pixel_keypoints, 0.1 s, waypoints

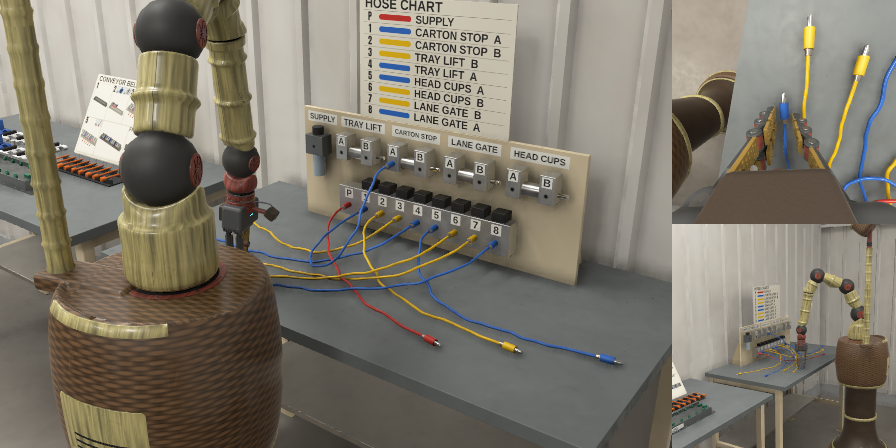R -225 112 1779, -6 91 40, 34 -36 87, 25. Base. Camera 805, -2 -92 -38

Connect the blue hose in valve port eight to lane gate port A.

R404503501399579501408567501 B501500500
